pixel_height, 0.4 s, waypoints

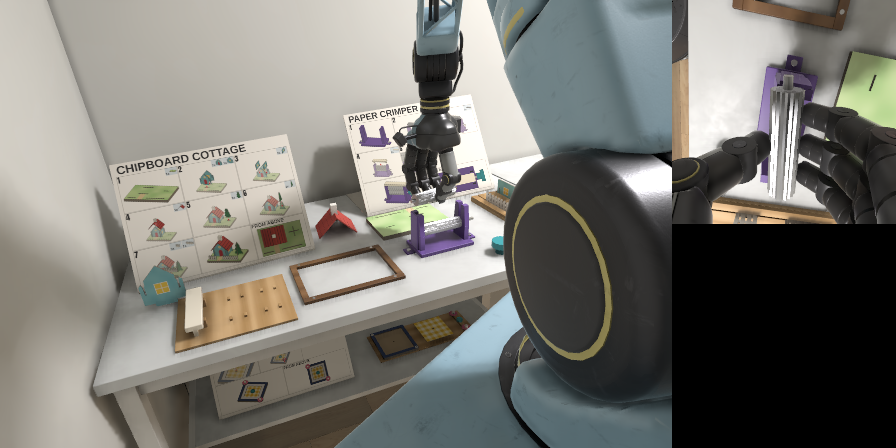R 188 366 873, 0 100 0, -42 0 91, 21, tips 0 -23 175, 30 22 178, 0 22 178, -30 21 178. Camera 513, -4 44 90, 100 10 0

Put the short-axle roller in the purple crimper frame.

R439195129501514500485t500530485i500482494m500482494r500482494
